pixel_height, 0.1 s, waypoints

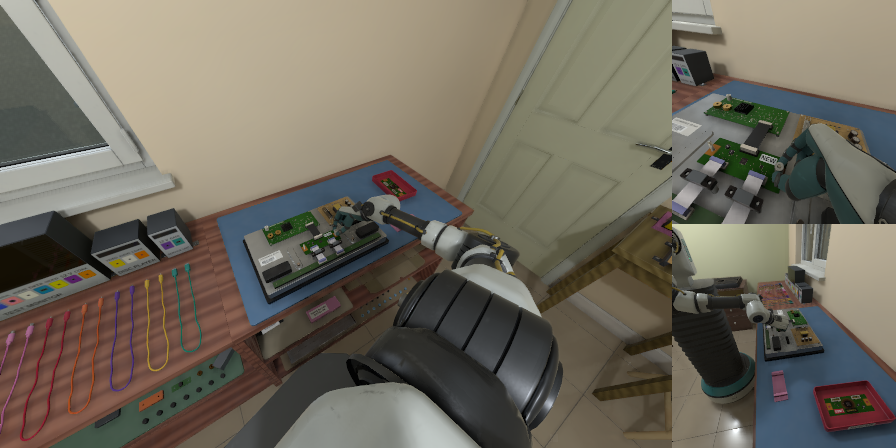R 6 632 569, -46 85 -24, -51 -3 86, 2, tips 16 36 124, 15 60 126, 7 44 68, -10 42 60, -22 41 54. Base. Head -46 46. Camera 713, 0 72 69, 100 0 0

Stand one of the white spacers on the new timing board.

R336231076507501488498t499505499i501494499m500500500r500500500l500500500 B500500500 E504500
